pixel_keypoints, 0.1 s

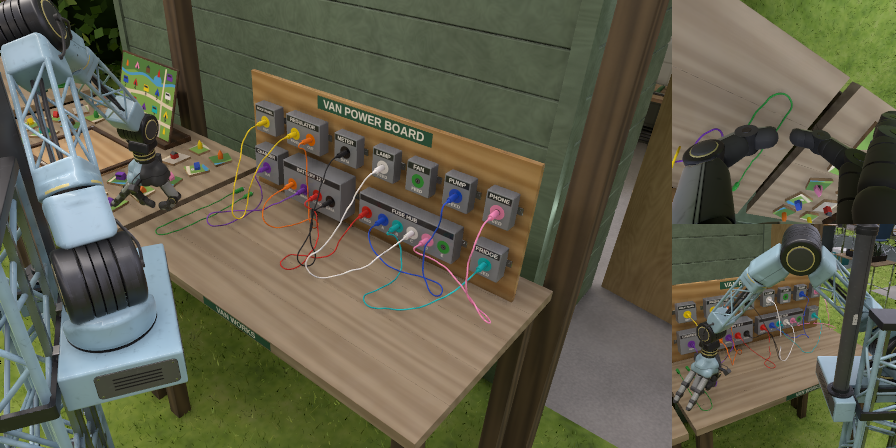R -534 -52 1724, -1 75 66, -96 -19 19, 13, tips 0 -19 157, 30 123 159, 0 17 160, -30 125 157. Base. Camera 985, 1 -84 -54

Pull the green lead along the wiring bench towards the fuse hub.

R313439512328487511315483512t500500500i500502498m500500500r500500500 B500500500
